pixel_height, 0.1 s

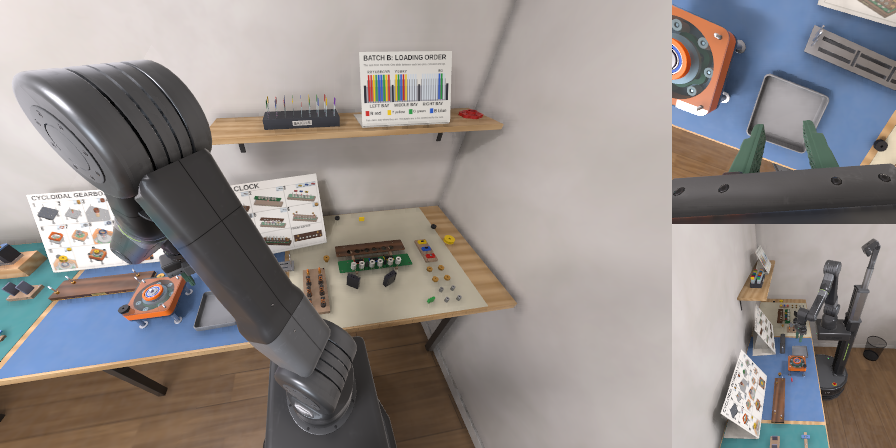R -402 560 397, -6 100 7, 81 1 58, 41. Base. Head -9 41. Camera 723, 0 66 75, 100 0 0

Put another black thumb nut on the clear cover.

R217272163502499501500 B500500500
